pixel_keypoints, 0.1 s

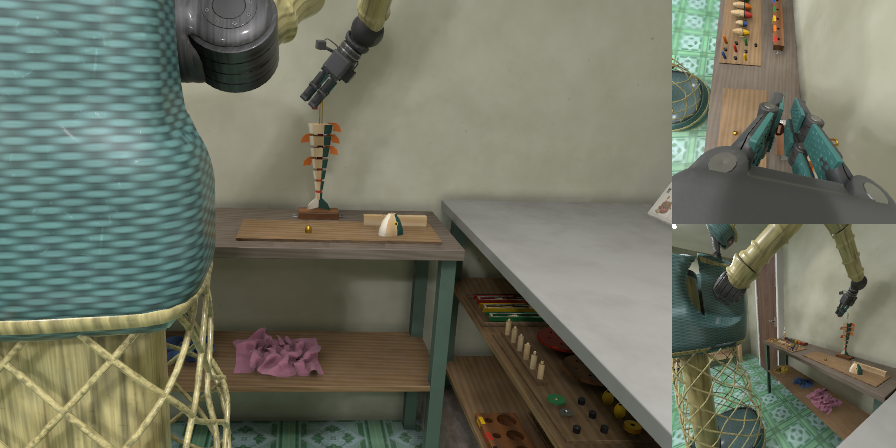R -66 -346 1583, -64 69 34, 21 -27 94, 12. Base. Camera 463, 3 -96 -28

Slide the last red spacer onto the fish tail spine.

R509238513481289510482289502 B500500500
